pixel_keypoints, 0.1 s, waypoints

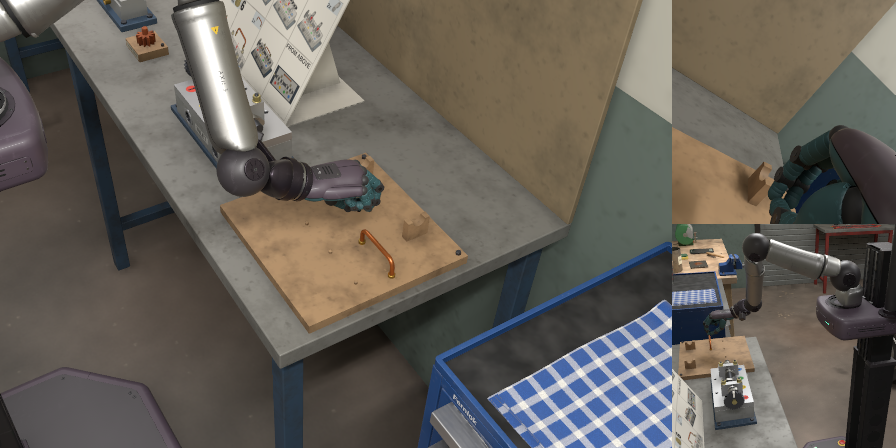R 39 -29 1322, 39 56 73, 86 -51 -6, 0, tips 17 46 119, 22 57 123, 6 59 122, -10 40 63, -21 39 57. Base. Camera 971, 3 -73 -69

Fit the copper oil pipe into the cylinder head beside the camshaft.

R507460482525527488546501489t498482506i502510503m500508504r500500502l500500502 B500500500
